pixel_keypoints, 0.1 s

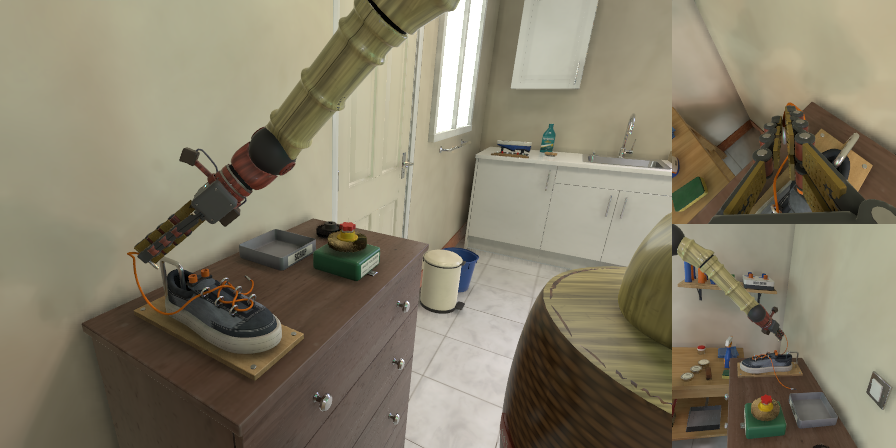R -324 48 639, -78 62 4, -21 -32 92, 4. Base. Camera 440, 1 -94 -33

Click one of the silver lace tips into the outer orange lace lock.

R399489534333527514336522506 B500500500
